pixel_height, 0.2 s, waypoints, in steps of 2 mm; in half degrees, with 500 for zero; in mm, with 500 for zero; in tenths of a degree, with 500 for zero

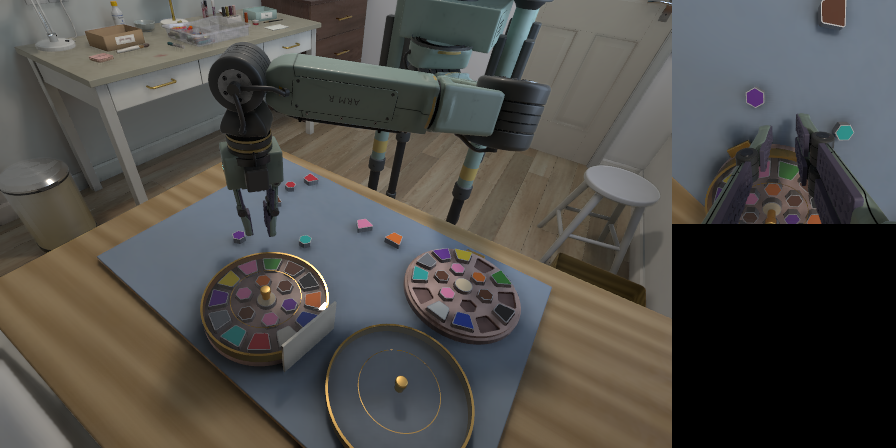R -107 406 456, 0 100 0, 94 -1 35, 24. Base. Camera 1257, 4 66 75, 100 -7 0

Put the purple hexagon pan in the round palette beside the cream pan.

R240223420500502501500 B500500500
